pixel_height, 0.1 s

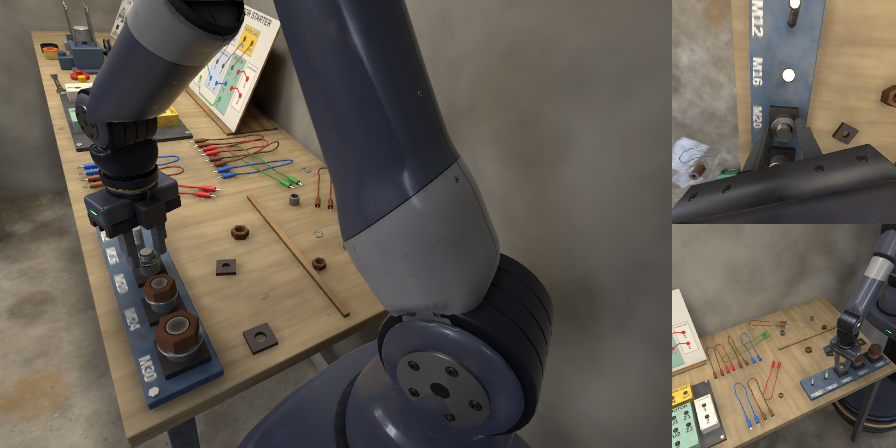R -240 419 434, -1 100 1, 56 0 83, 35. Base. Camera 483, 9 59 80, 99 -15 0

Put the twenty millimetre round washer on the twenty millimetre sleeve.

R146254060500500500467 B500500500
